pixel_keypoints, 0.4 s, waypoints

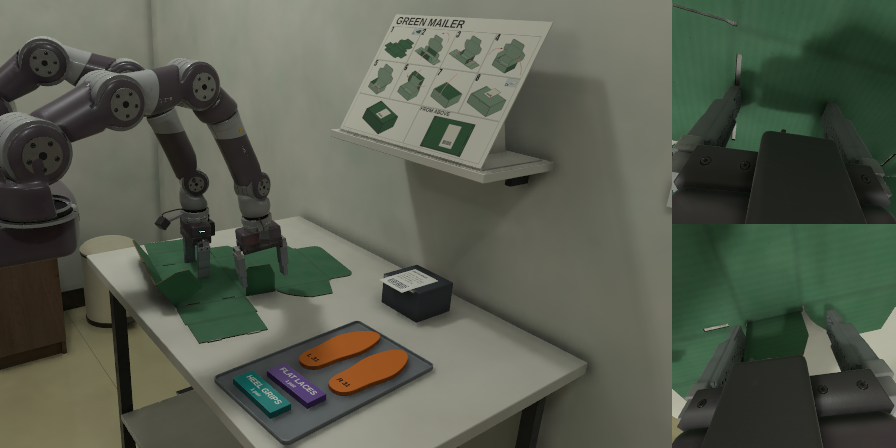R -171 119 1387, 6 92 39, 88 -24 42, 92. L -355 105 1500, -5 94 34, 52 31 -79, 94. Base. Camera 632, 5 -94 -33

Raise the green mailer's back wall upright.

R429500517416579515454558519 L361497503373574506353551501 B500500500
